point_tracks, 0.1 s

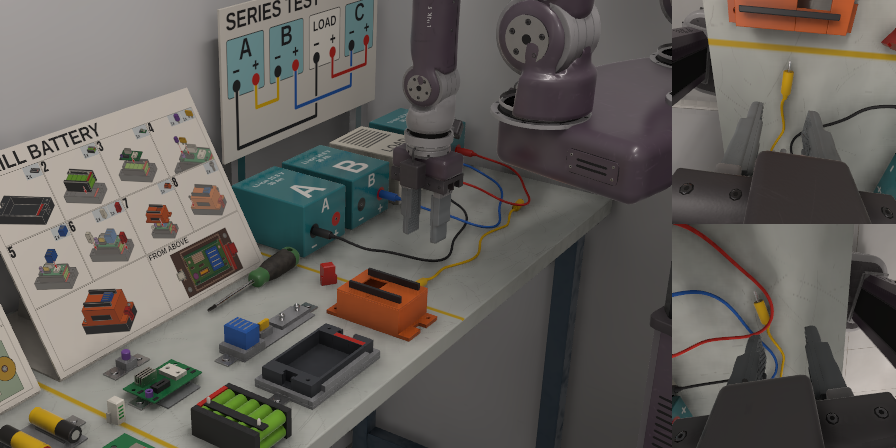R 348 -111 1853, 0 92 40, 86 21 -47, 39. L 131 7 1581, -1 91 40, -75 -27 60, 39. Base. Camera 744, 1 -91 -40
0: (540.6, 92.2, 1.805)
1: (519.3, 156.0, 1.867)
2: (551.7, 162.1, 1.839)
10: (427.1, 151.1, 1.532)
11: (407.6, 222.0, 1.599)
12: (439.9, 233.0, 1.563)
base: (0.000, 0.000, 0.000)

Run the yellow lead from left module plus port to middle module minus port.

0: (539.9, 98.8, 1.810)
1: (519.3, 161.9, 1.874)
2: (550.5, 168.8, 1.842)
10: (426.6, 161.8, 1.537)
11: (406.4, 232.7, 1.601)
12: (440.4, 242.8, 1.569)
